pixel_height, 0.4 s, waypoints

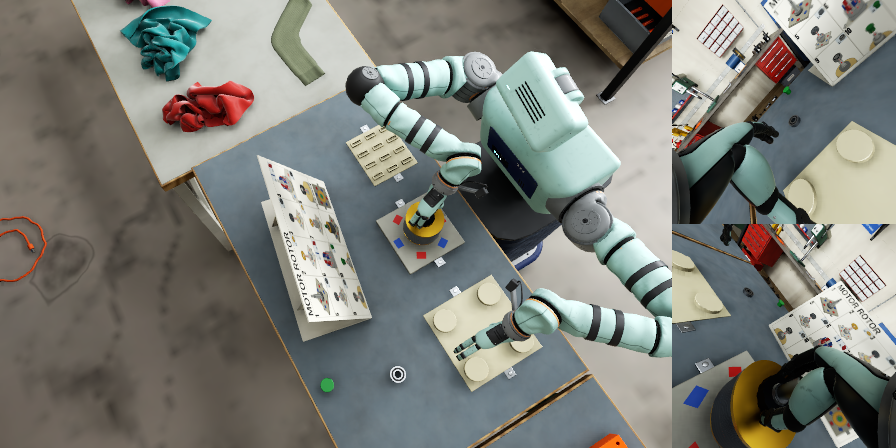R 185 1155 431, -1 100 -1, -76 -1 -65, 40, tips 11 11 104, 19 62 105, 4 64 106. L 291 1155 124, 0 100 0, 87 0 50, 81, tips 13 23 96, 18 -101 97, 3 -102 98. Base. Camera 1279, -4 94 34, 100 4 0

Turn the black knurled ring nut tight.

R424217125500519499485t509527494i498484496m500491497 L478339124500500500500t500500500i500500500m500501500 B500500500
